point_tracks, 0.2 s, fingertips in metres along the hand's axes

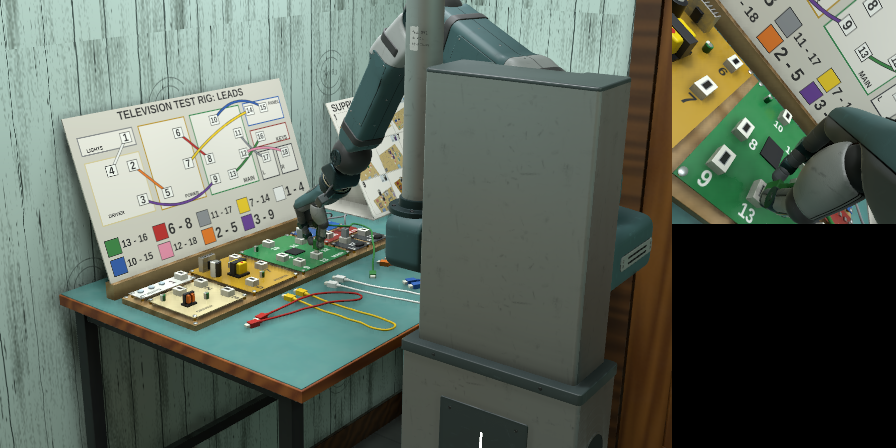R -42 34 1948, 11 89 44, -73 -23 64, 2, tips 16 35 125, 16 60 125, 7 44 65. Base. Camera 698, 0 -95 -31
0: (307.6, 186.4, 1.895)
1: (318.4, 240.9, 1.941)
2: (310.7, 238.3, 1.955)
3 thumb: (0.016, 0.035, 0.125)
4 index: (0.016, 0.060, 0.125)
5 middle: (0.007, 0.044, 0.065)
base: (0.000, 0.000, 0.000)

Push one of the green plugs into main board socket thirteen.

0: (305.7, 187.5, 1.892)
1: (316.2, 241.9, 1.939)
2: (309.2, 239.5, 1.952)
3 thumb: (0.017, 0.041, 0.123)
4 index: (0.017, 0.054, 0.124)
